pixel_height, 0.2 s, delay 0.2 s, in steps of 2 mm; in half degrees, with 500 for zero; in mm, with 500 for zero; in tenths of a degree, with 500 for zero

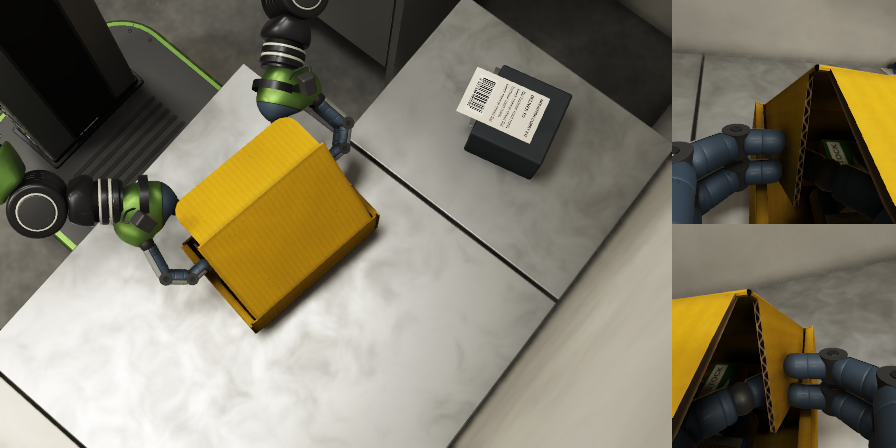R -156 1141 238, 76 38 -53, -61 12 -78, 0, tips 0 -8 129, 12 8 129, -12 9 130. L -6 1140 374, 46 38 -80, -83 -13 -54, 0, tips 0 9 129, 12 -8 129, -12 -8 130. Base. Camera 2030, 1 97 25, 100 -1 0

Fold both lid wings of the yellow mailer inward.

R213265440495494495500t500512491i500490496m500490494 L324168440495506496500t500487490i500510496m500510493 B500500500
